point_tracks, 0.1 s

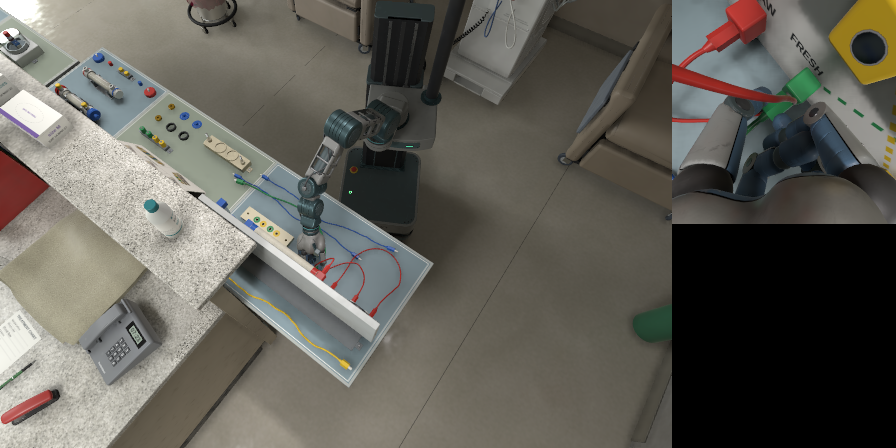R -93 164 1477, -2 86 52, -87 -27 41, 10, tips 0 -33 167, -17 0 125, 0 -4 145, 23 0 95. Base. Camera 2247, -3 -41 -91
0: (310.0, 239.8, 1.415)
1: (313.7, 267.5, 1.471)
2: (307.0, 265.0, 1.483)
3: (0.000, -0.033, 0.167)
4: (-0.017, 0.000, 0.125)
5: (0.000, -0.004, 0.145)
6: (0.023, 0.000, 0.095)
base: (0.000, 0.000, 0.000)

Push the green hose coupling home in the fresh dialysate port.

0: (310.1, 239.7, 1.416)
1: (312.5, 266.9, 1.475)
2: (308.1, 265.2, 1.483)
3: (0.000, -0.016, 0.162)
4: (-0.020, 0.000, 0.121)
5: (0.000, -0.019, 0.131)
6: (0.023, 0.000, 0.099)
